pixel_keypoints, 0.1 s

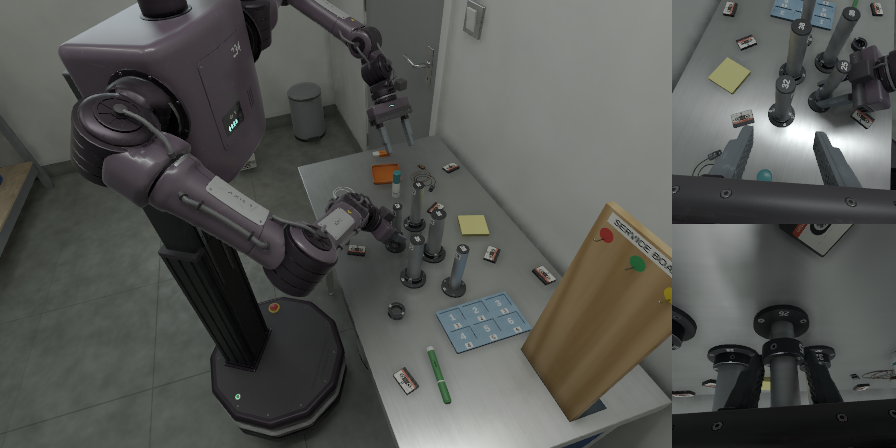R 170 27 1068, 64 30 71, -43 -62 65, 39. L 176 -218 1059, 33 93 16, -90 36 -26, 59. Base. Camera 843, -7 -70 -71

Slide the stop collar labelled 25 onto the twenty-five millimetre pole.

R535500513564527516555511509 L549318500 B500500500
